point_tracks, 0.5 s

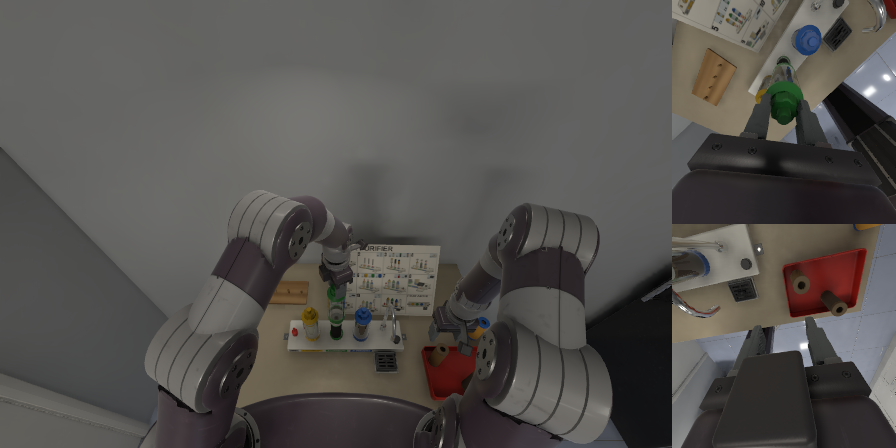R 305 314 738, 0 72 70, 100 0 -1, 59. L 2 186 762, 0 72 70, 44 62 -64, 37. Base. Camera 1015, 0 -71 -70
0: (457.1, 314.2, 0.654)
1: (429.3, 334.2, 0.738)
2: (457.2, 334.3, 0.738)
10: (335.7, 261.4, 0.679)
11: (340.2, 294.5, 0.744)
12: (331.5, 279.3, 0.781)
base: (0.000, 0.000, 0.000)

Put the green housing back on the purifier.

0: (457.1, 314.2, 0.654)
1: (429.3, 334.2, 0.738)
2: (457.3, 334.3, 0.738)
10: (335.8, 275.6, 0.723)
11: (339.2, 304.4, 0.792)
12: (332.5, 292.1, 0.822)
